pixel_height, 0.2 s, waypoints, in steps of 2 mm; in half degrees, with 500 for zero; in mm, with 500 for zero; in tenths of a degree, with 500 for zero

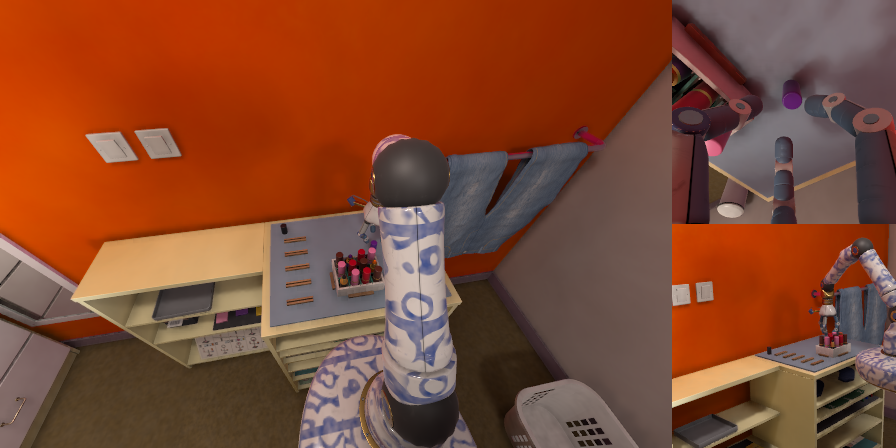R 126 622 529, 0 100 -1, 85 0 52, 43, tips 0 -30 147, 25 14 147, -25 15 147. Base. Camera 1551, 0 73 68, 100 0 0

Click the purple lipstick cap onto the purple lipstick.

R374236458501499500500t500500500i499500500m500500500 B500500500
